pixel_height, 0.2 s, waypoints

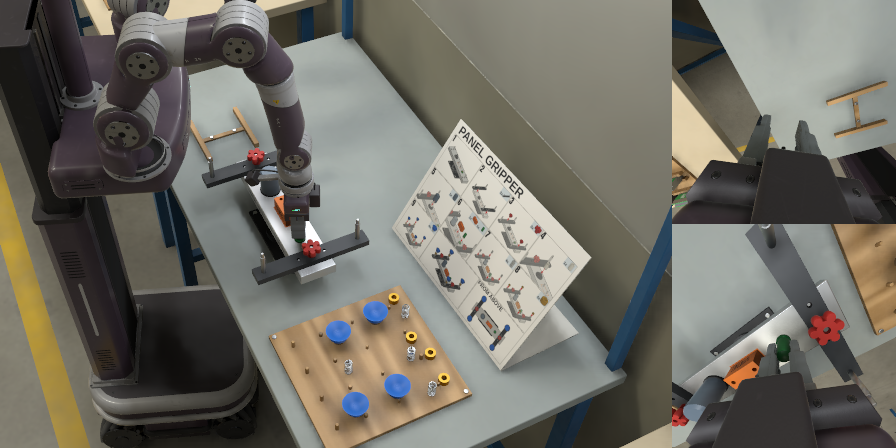R -75 1348 1196, 0 100 0, 1 0 -100, 18. L -234 1282 1811, 0 100 0, -12 0 -99, 37. Base. Camera 1448, 0 74 67, 100 0 0

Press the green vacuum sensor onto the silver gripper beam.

R298229094500502500482 L240025166500501500500 B500501500
